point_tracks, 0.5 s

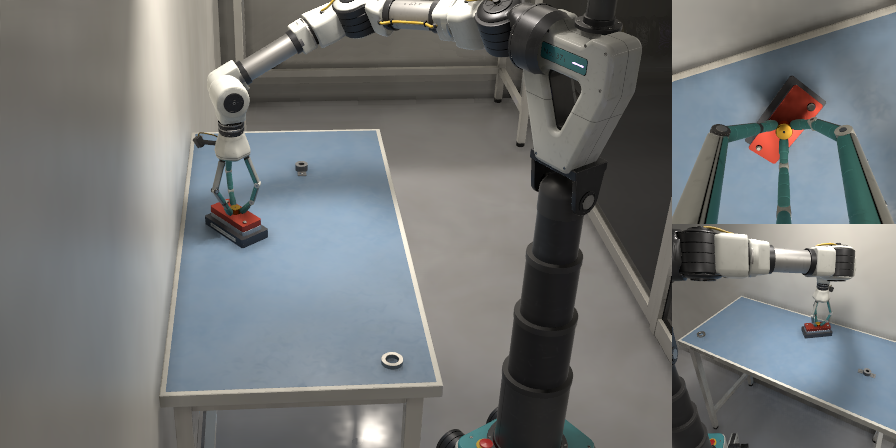R -242 -38 2368, -1 85 52, 66 -39 64, 21, tips 0 -17 200, 15 9 199, -14 8 200. Base. Camera 2113, 1 -85 -52
0: (232.2, 162.9, 2.306)
1: (228.3, 210.3, 2.355)
2: (240.8, 203.8, 2.382)
3: (0.000, -0.017, 0.200)
4: (0.015, 0.009, 0.199)
5: (-0.014, 0.008, 0.200)
base: (0.000, 0.000, 0.000)

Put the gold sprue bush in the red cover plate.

0: (232.2, 163.0, 2.306)
1: (224.0, 212.6, 2.347)
2: (244.9, 201.8, 2.391)
3: (0.000, -0.034, 0.200)
4: (0.027, 0.016, 0.199)
5: (-0.029, 0.017, 0.200)
